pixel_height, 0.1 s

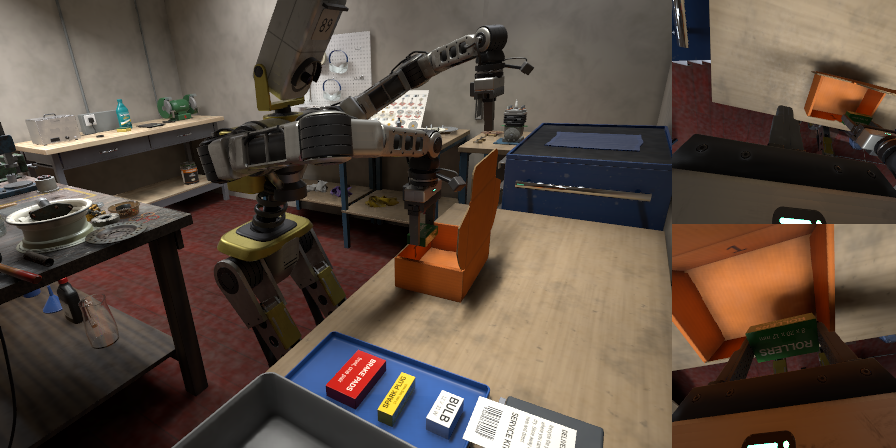R 179 393 893, -1 100 0, -53 -1 -85, 83. L 386 189 1090, 5 100 -3, -55 0 -84, 0. Base. Camera 508, -2 37 93, 100 6 0

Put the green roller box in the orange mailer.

R422247073500500499496 L488125318500500500500 B500500500
